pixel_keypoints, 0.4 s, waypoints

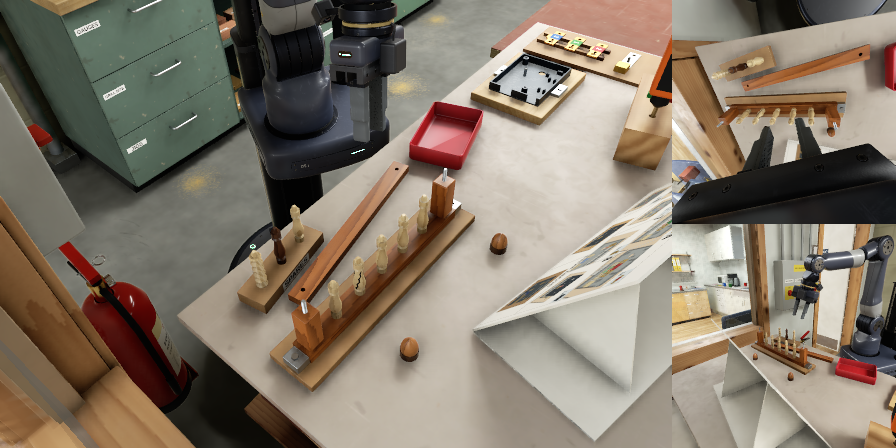R 45 -130 717, 5 86 51, 52 -46 72, 34. Camera 1561, -7 -69 -72

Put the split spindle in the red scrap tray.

R519310480504454480538445449
